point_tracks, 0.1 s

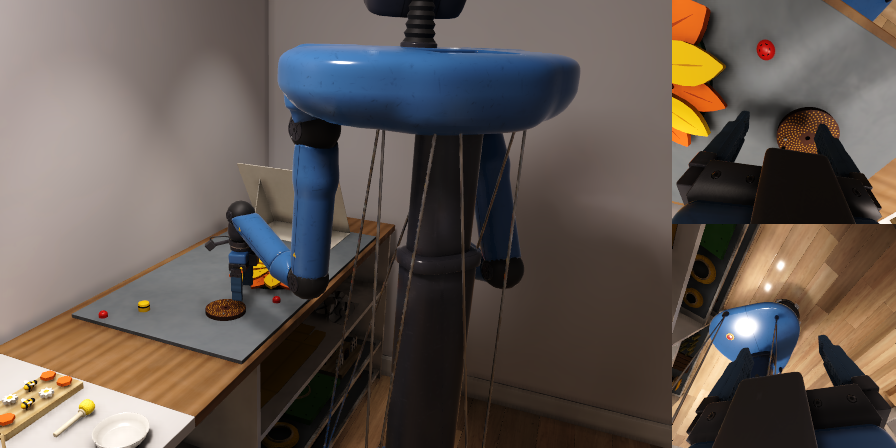R 266 223 1748, -4 95 32, 92 -10 39, 94. L -266 184 1661, -3 95 32, -14 31 -94, 94. Base. Camera 1527, 4 -95 -32
0: (426.9, 260.3, 1.710)
1: (406.9, 300.0, 1.726)
2: (439.5, 294.5, 1.770)
10: (240.8, 248.3, 1.622)
11: (235.8, 296.1, 1.607)
12: (247.4, 279.4, 1.714)
base: (0.000, 0.000, 0.000)

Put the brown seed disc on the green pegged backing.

0: (426.8, 260.3, 1.710)
1: (406.9, 300.0, 1.726)
2: (439.4, 294.5, 1.770)
10: (229.5, 252.8, 1.595)
11: (226.4, 301.6, 1.579)
12: (234.2, 284.1, 1.687)
